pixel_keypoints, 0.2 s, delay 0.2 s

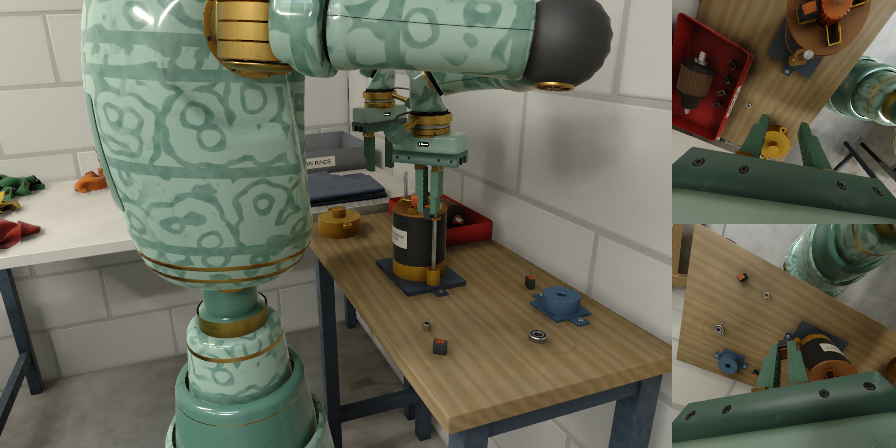R 154 -31 863, 5 94 33, -83 -15 53, 11. L 95 -129 1112, 3 94 33, -83 22 -52, 41. Base. Camera 1243, -4 -94 -34

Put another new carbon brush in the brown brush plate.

R578321583584423584573421575 L520350569517434555525422578 B500500500
